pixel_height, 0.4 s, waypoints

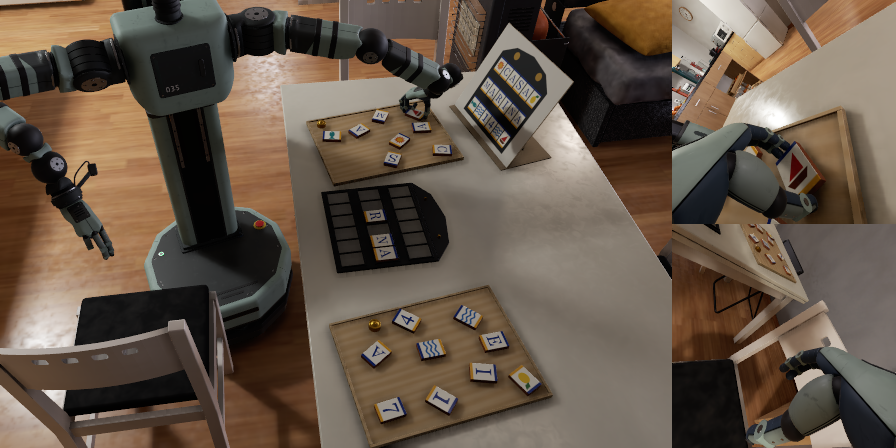R -536 1038 912, 0 100 0, 68 0 -73, 66, tips 13 0 105, 20 79 105, 5 79 105, -8 34 56. L 255 1147 1563, 0 100 0, 83 0 -56, 56, tips 13 -6 105, 20 -75 106, 5 -74 105, -8 -34 56. Base. Camera 1170, 0 73 69, 100 0 0

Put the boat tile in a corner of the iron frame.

R098243131500500500501t500500500i500501500m500500500r500500500 L415110027500500501481t501484499i500508500m500508499r500500497 B500500500
